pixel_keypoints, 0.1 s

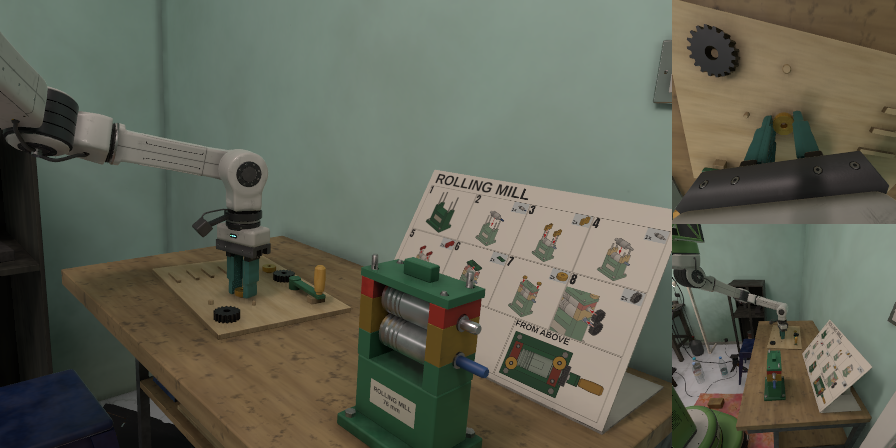R -177 122 1061, -4 97 22, -82 -16 55, 27. Base. Camera 393, 4 -97 -23

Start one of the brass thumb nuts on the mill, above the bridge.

R407498499411592506403587492 B500500500
